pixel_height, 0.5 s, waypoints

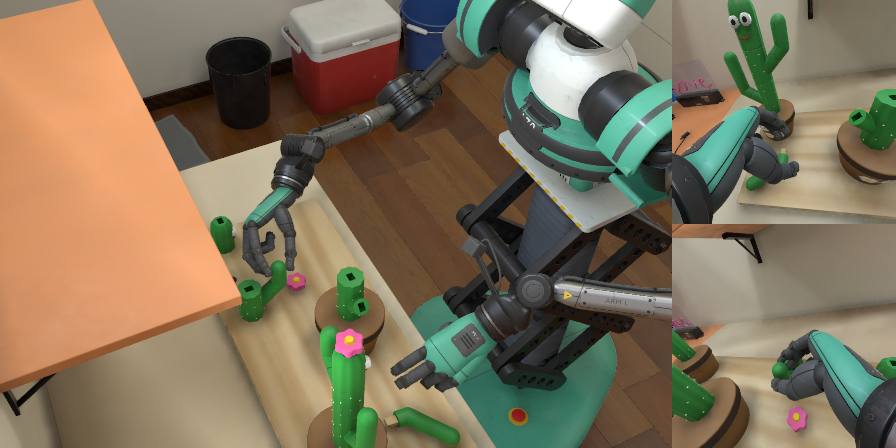R -98 1036 869, 27 58 -77, -92 -10 -39, 23, tips 16 29 125, 21 68 127, 3 66 125, -9 40 66, -21 39 60. L 117 1021 661, -44 87 20, 67 17 72, 44, tips 16 -17 125, 24 -76 125, 6 -77 125, -10 -40 66, -21 -39 59. Base. Camera 1152, 0 73 68, 100 0 0

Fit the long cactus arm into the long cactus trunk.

R274255128500500500524t499486499i501511499m502515500r500500500l499500500 L446414087522475500501t500500500r500500500l499500500 B500500500
